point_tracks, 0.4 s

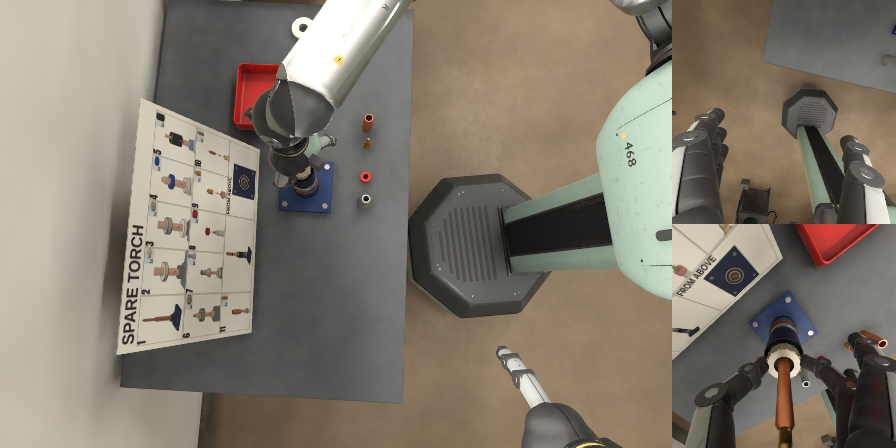R -70 -110 738, 1 13 99, 57 -82 10, 31, tips 0 -25 145, 23 78 145, 0 23 146, -23 78 145. L 234 251 505, 1 14 99, -9 -99 14, 126, tips 0 76 145, 23 -74 147, 0 -74 147, -23 -74 147. Base. Camera 880, 0 -14 -99
0: (291.1, 145.3, 0.619)
1: (291.0, 176.6, 0.736)
2: (306.4, 155.4, 0.741)
3: (0.000, -0.025, 0.145)
4: (0.023, 0.078, 0.145)
5: (0.000, 0.023, 0.146)
6: (-0.023, 0.078, 0.145)
10: (568.0, 456.5, 0.386)
11: (505.3, 356.5, 0.515)
12: (522.2, 473.9, 0.495)
13: (0.000, 0.076, 0.145)
14: (0.023, -0.074, 0.147)
15: (0.000, -0.074, 0.147)
16: (-0.023, -0.074, 0.147)
base: (0.000, 0.000, 0.000)

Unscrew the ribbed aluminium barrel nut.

0: (290.6, 145.0, 0.618)
1: (301.0, 174.7, 0.735)
2: (295.9, 157.0, 0.740)
3: (0.000, -0.004, 0.137)
4: (0.023, 0.079, 0.145)
5: (0.000, -0.006, 0.133)
10: (568.4, 456.3, 0.386)
11: (505.5, 356.4, 0.515)
12: (522.4, 473.9, 0.494)
